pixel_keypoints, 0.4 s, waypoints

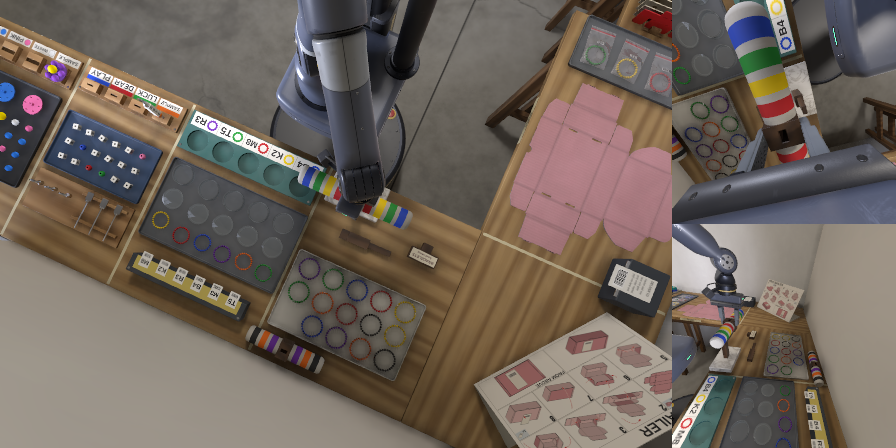R 43 -62 882, 0 6 100, 42 -91 5, 46. Base. Camera 1108, -1 -7 -100

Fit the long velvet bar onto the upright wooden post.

R528421525519452522529420521 B500500500
